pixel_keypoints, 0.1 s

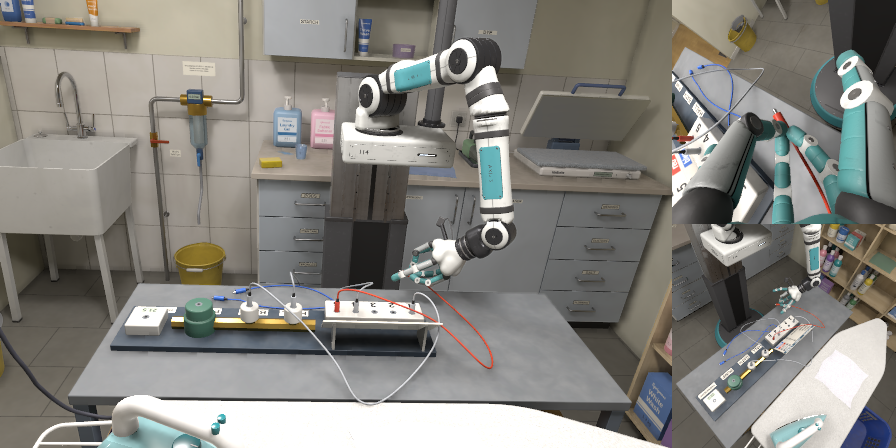R 207 129 1299, -71 42 57, 54 84 4, 3, tips 0 -7 143, 89 -29 145, 8 7 145, -8 8 145, -89 -29 145. Base. Camera 706, 6 -91 -40

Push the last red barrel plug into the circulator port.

R614518479575545481578553480t500500500i500500500m497500499r503499499l500500500 B500500500
